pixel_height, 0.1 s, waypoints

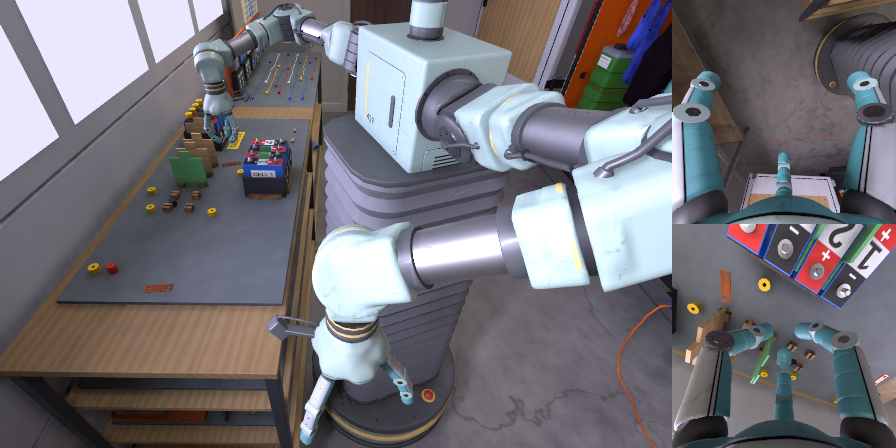R -355 535 1087, 1 100 2, -2 2 -100, 30, tips 0 -23 146, 20 11 146, -19 12 146. L 21 495 244, 0 100 0, -34 0 94, 142, tips 0 82 147, 71 -41 147, -71 -41 147. Base. Camera 729, 1 64 77, 100 -1 0

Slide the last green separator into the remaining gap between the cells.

R194139189502501501499t500500500i500500500m500500500 L348384235500500500500 B500500500
